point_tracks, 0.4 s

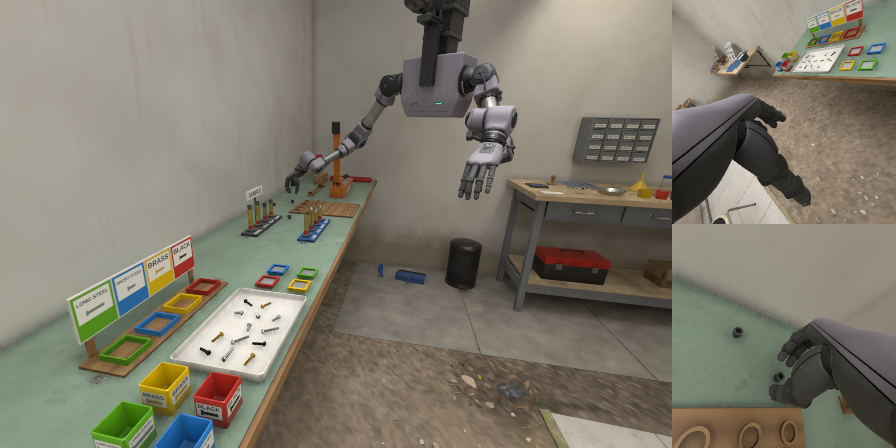R -253 -189 1850, -2 95 31, -82 -19 54, 36, tips 15 21 124, 23 72 125, 5 72 125, -11 40 66, -27 38 59. L 389 -94 905, -2 95 31, 67 -22 71, 96, tips 15 12 123, 26 -105 124, 5 -106 125, -16 -106 122, -40 -102 103. Base. Camera 464, 2 -95 -31
0: (291.2, 169.9, 1.813)
1: (295.3, 191.2, 1.835)
2: (288.1, 189.9, 1.865)
3: (0.015, 0.021, 0.124)
4: (0.023, 0.072, 0.125)
5: (0.005, 0.072, 0.125)
6: (-0.011, 0.040, 0.066)
7: (-0.027, 0.038, 0.059)
10: (478.4, 147.0, 0.868)
11: (478.5, 187.4, 0.946)
12: (463.9, 193.2, 0.863)
13: (0.015, 0.012, 0.123)
14: (0.026, -0.105, 0.124)
15: (0.005, -0.106, 0.125)
16: (-0.016, -0.106, 0.122)
17: (-0.040, -0.102, 0.103)
base: (0.000, 0.000, 0.000)

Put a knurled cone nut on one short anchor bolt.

0: (290.8, 174.3, 1.857)
1: (294.4, 195.2, 1.876)
2: (288.1, 193.6, 1.912)
3: (0.015, 0.022, 0.124)
6: (-0.011, 0.041, 0.065)
10: (478.5, 146.9, 0.868)
11: (478.6, 187.4, 0.946)
12: (464.0, 193.2, 0.863)
